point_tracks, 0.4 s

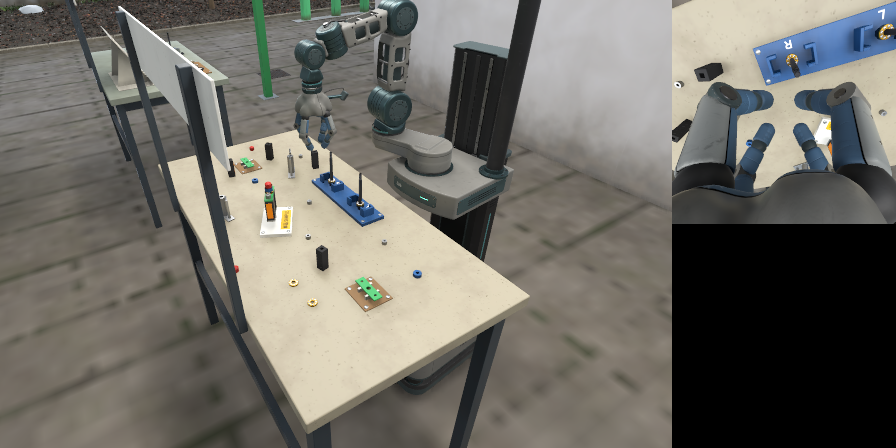R -64 -259 1338, 4 82 57, -50 51 -70, 42, tips 0 -30 157, 30 0 157, 0 31 157, -30 0 157. Base. Camera 732, -2 -81 -58
0: (312.2, 103.0, 1.269)
1: (319.9, 136.8, 1.359)
2: (309.5, 144.2, 1.316)
3: (0.000, -0.030, 0.157)
4: (0.030, 0.000, 0.157)
5: (0.000, 0.031, 0.157)
6: (-0.030, 0.000, 0.157)
base: (0.000, 0.000, 0.000)

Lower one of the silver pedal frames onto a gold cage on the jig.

0: (290.6, 101.8, 1.349)
1: (300.0, 133.9, 1.438)
2: (287.3, 140.2, 1.400)
